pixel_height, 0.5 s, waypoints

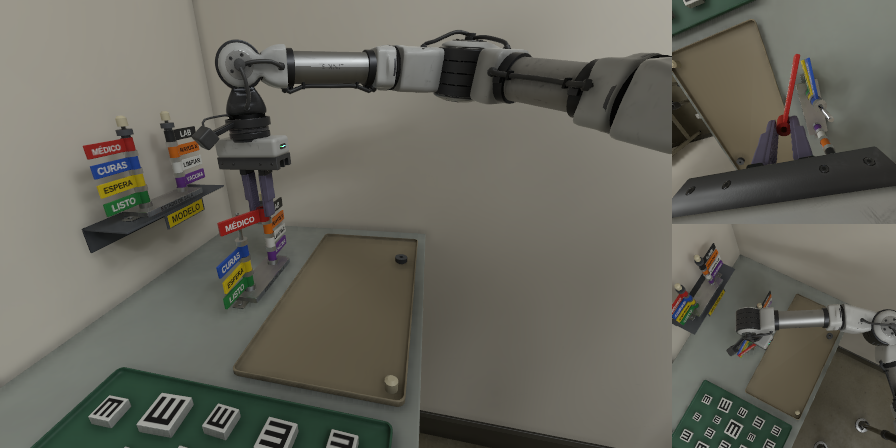R -139 185 537, 1 100 -1, -94 2 33, 18. Camera 381, -2 38 92, 100 5 0

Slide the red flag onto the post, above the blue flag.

R232195212500445501483
